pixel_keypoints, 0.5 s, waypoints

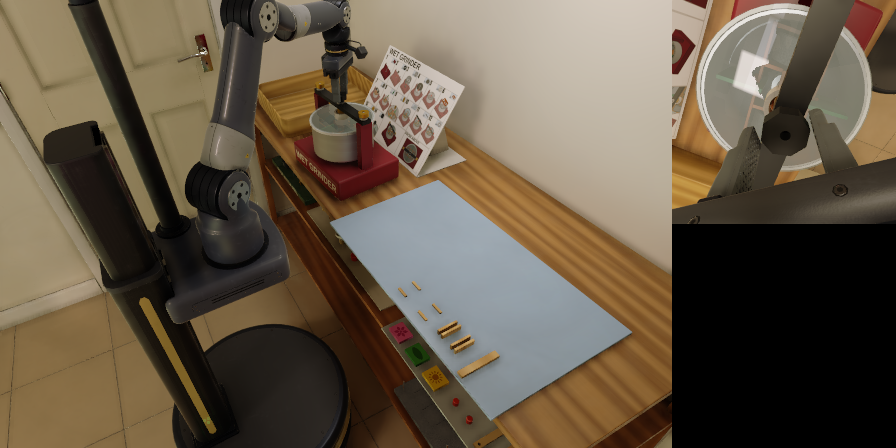R 13 -381 1337, 7 76 65, -39 62 -68, 45. Base. Camera 841, -7 -76 -65

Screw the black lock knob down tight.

R501244500505302490502308510 B500500500
